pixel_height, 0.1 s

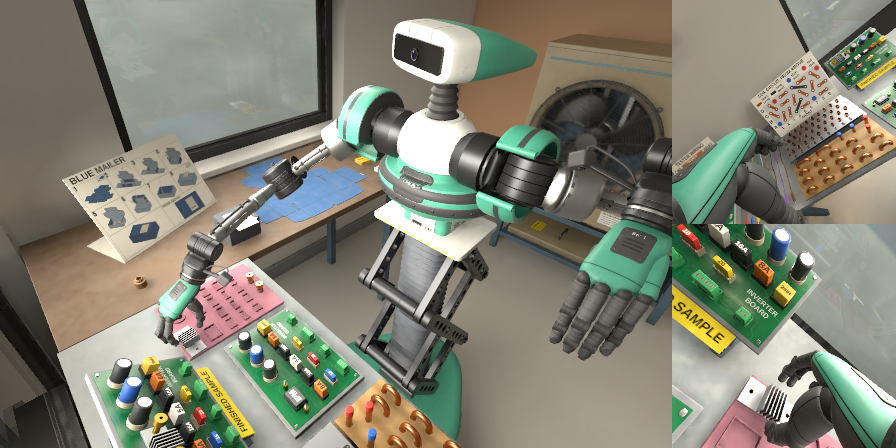R -363 745 608, 0 100 -1, -68 0 -73, 53, tips 15 13 124, 23 80 125, 6 82 125, -10 40 66, -21 39 60. L 328 389 349, 0 100 1, 73 0 69, 96, tips 15 12 123, 21 -106 124, 4 -106 125, -13 -107 122, -28 -104 102. Base. Camera 783, 0 57 82, 100 0 0

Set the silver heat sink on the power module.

R186332033501499500496t500504500i500499500m500498500r500500499l500500500 L578313394 B500500500
